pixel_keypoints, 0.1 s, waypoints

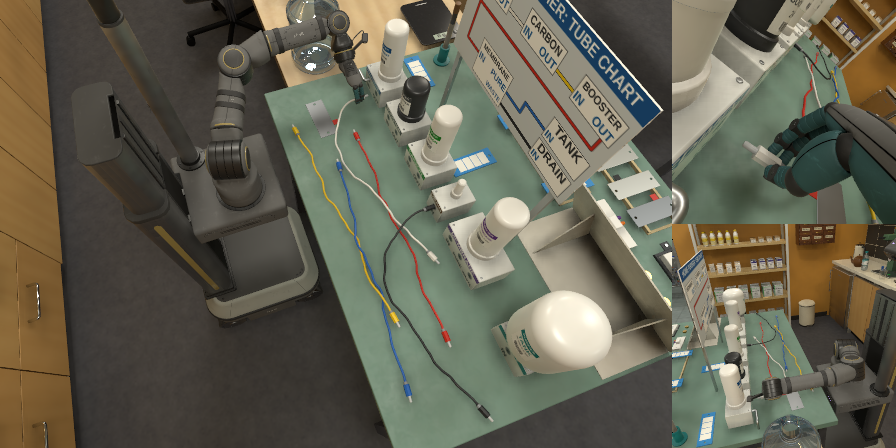R 67 -396 1276, 14 48 87, 25 83 -50, 8, tips 12 30 103, 20 50 105, 5 50 105. Base. Camera 1043, 0 -41 -91

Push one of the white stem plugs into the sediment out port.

R524260503527304501529309504t503521491i498490496m499489495 B500500500
